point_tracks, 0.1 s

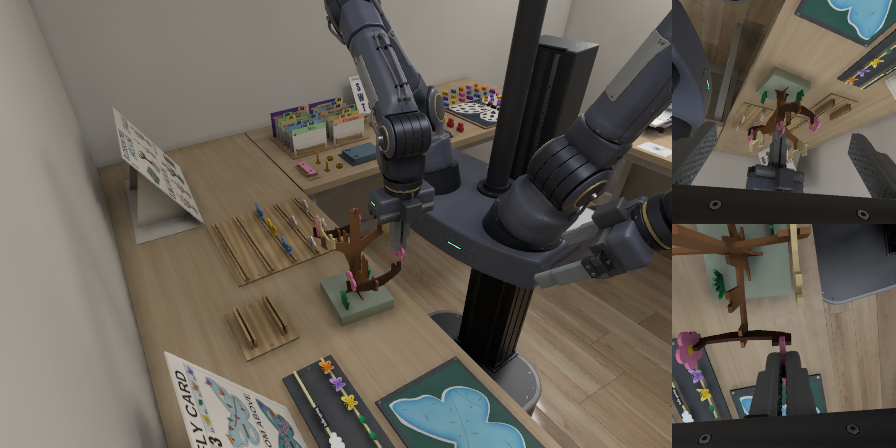R 121 36 835, 4 81 59, 92 -25 29, 4. L 327 48 630, -49 36 79, -64 47 -61, 110. Base. Camera 731, -4 -81 -58
0: (400.9, 188.7, 0.765)
1: (392.3, 243.5, 0.832)
2: (403.0, 240.2, 0.839)
10: (646.9, 227.3, 0.535)
11: (543.7, 280.5, 0.590)
12: (572.6, 234.3, 0.670)
base: (0.000, 0.000, 0.000)

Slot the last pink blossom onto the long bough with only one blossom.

0: (400.5, 190.3, 0.768)
1: (393.0, 244.7, 0.835)
2: (402.3, 241.8, 0.841)
10: (646.5, 226.8, 0.535)
11: (543.5, 280.1, 0.591)
12: (572.4, 234.0, 0.670)
